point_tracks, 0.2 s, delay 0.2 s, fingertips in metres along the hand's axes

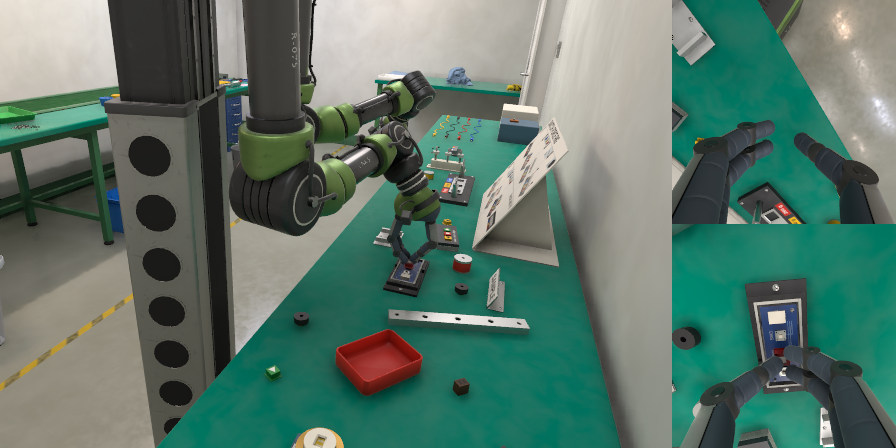R 154 66 975, -6 91 42, -94 -19 28, 1, tips 0 -10 145, 12 8 146, -12 8 146. L 148 -148 1292, -5 91 40, -52 -37 77, 20, tips 0 19 146, 12 -18 147, -12 -18 147. Base. Camera 490, 5 -91 -40
0: (416.5, 201.1, 0.925)
1: (413.8, 255.5, 0.972)
2: (404.0, 253.4, 0.978)
3 thumb: (0.000, -0.010, 0.145)
4 index: (0.012, 0.008, 0.146)
5 middle: (-0.012, 0.008, 0.146)
10: (393.2, 126.2, 1.243)
11: (384.4, 167.5, 1.307)
12: (393.2, 171.6, 1.276)
13 thumb: (0.000, 0.019, 0.146)
14 index: (0.012, -0.018, 0.147)
15 middle: (-0.012, -0.018, 0.147)
base: (0.000, 0.000, 0.000)

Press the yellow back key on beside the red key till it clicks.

0: (415.6, 193.7, 0.875)
1: (417.1, 253.2, 0.916)
2: (398.4, 247.5, 0.933)
3 thumb: (0.000, -0.019, 0.146)
4 index: (0.012, 0.018, 0.147)
5 middle: (-0.012, 0.018, 0.147)
10: (396.1, 133.9, 1.263)
11: (386.9, 174.3, 1.326)
12: (396.4, 178.4, 1.296)
